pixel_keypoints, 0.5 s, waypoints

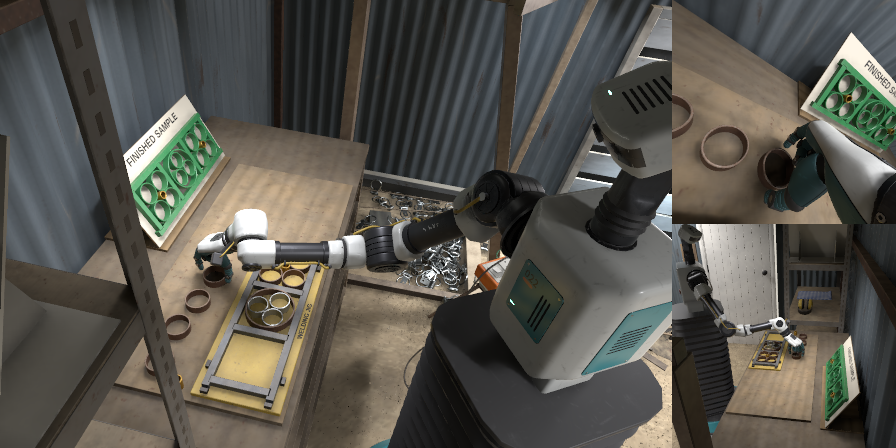R -311 122 1208, -10 74 66, -89 -37 27, 46, tips 15 5 124, 15 88 126, 6 43 74, -10 40 66, -21 39 60. Base. Camera 959, 9 -75 -66

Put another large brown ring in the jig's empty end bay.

R375521503385576505372567500t501522498i501479498m500500498r500500496l501500498 B500500500
